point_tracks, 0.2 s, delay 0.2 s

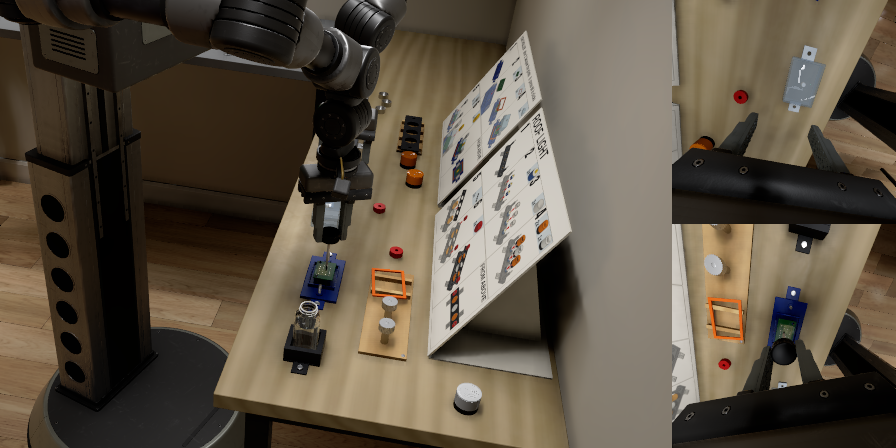R -10 14 1220, -9 84 54, -95 8 -29, 32. L 13 -113 1435, -9 84 54, -99 -12 3, 70. Base. Camera 773, 9 -84 -54
0: (336.1, 168.1, 1.155)
1: (344.0, 230.3, 1.227)
2: (314.4, 232.8, 1.212)
10: (347.4, 109.2, 1.370)
11: (318.6, 162.8, 1.437)
12: (364.3, 168.3, 1.434)
base: (0.000, 0.000, 0.000)

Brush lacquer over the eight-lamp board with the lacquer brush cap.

0: (340.6, 165.9, 1.165)
1: (346.0, 227.7, 1.236)
2: (321.2, 229.7, 1.224)
10: (347.3, 109.2, 1.370)
11: (318.6, 162.8, 1.436)
12: (364.3, 168.3, 1.434)
